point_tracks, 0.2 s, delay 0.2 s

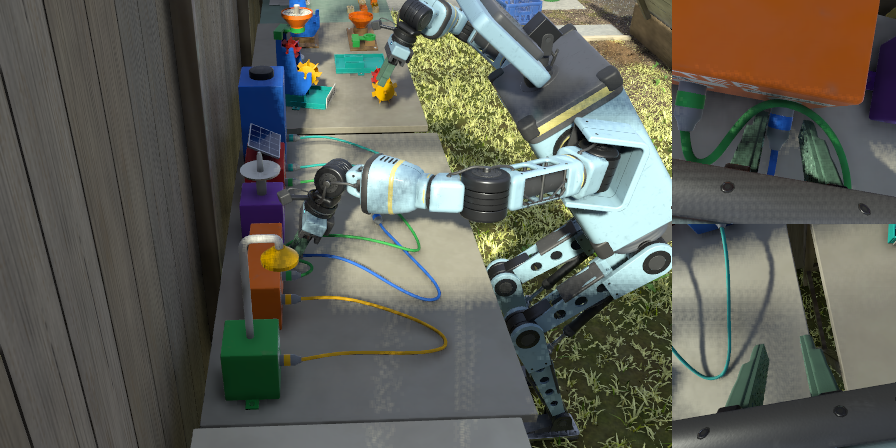R 131 -417 2157, -43 77 46, -5 -53 84, 32. L -91 62 1661, -43 76 49, -1 -55 84, 32. Base. Camera 1802, 0 -84 -54
0: (400.0, 41.5, 2.101)
1: (381.4, 81.8, 2.135)
2: (379.6, 75.1, 2.179)
10: (316.4, 209.3, 1.602)
11: (294.4, 244.0, 1.683)
12: (293.5, 257.5, 1.640)
base: (0.000, 0.000, 0.000)

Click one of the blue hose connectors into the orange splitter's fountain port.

0: (400.2, 41.5, 2.100)
1: (381.5, 81.8, 2.134)
2: (379.7, 75.0, 2.178)
10: (328.6, 211.0, 1.602)
11: (304.1, 245.4, 1.681)
12: (304.2, 259.1, 1.637)
